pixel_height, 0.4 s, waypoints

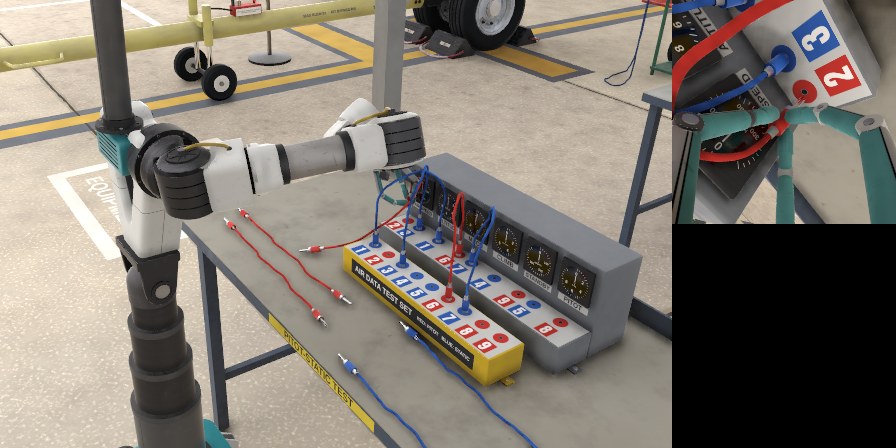R 194 883 1694, 45 86 25, -79 25 55, 10, tips 0 -12 199, 7 4 198, -12 9 200. Base. Camera 1020, 0 49 87, 100 -1 0

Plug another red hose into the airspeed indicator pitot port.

R406201128499499492490t500507498i496498499m508493497 B500500500
